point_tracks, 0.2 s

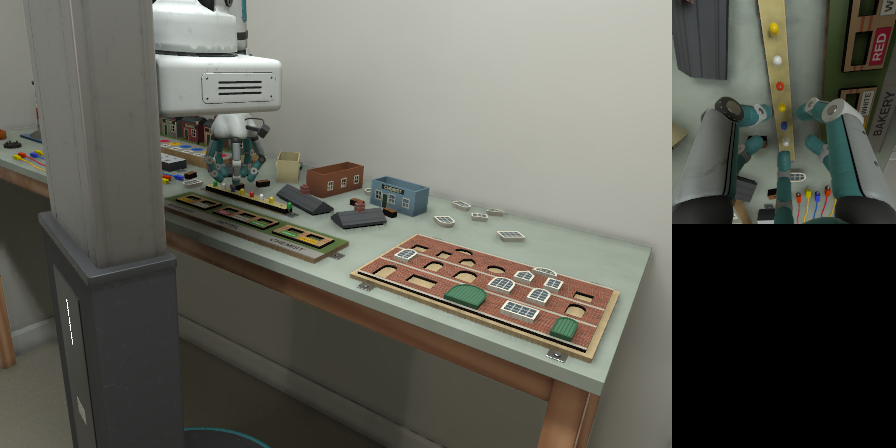R -236 -115 1233, -5 94 34, -100 -7 5, 57, tips 0 -37 146, 35 -11 146, 21 29 147, -21 29 146, -34 -11 147. Base. Camera 1244, 6 -94 -35
0: (233.3, 122.3, 1.192)
1: (250.3, 175.0, 1.231)
2: (217.8, 172.7, 1.235)
3: (0.000, -0.037, 0.146)
4: (0.035, -0.011, 0.146)
5: (0.021, 0.029, 0.147)
6: (-0.021, 0.029, 0.146)
7: (-0.034, -0.011, 0.147)
base: (0.000, 0.000, 0.000)

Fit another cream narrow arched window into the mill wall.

0: (214.8, 120.5, 1.219)
1: (231.9, 171.9, 1.261)
2: (199.7, 170.0, 1.261)
4: (0.034, -0.011, 0.146)
5: (0.022, 0.029, 0.146)
6: (-0.022, 0.030, 0.147)
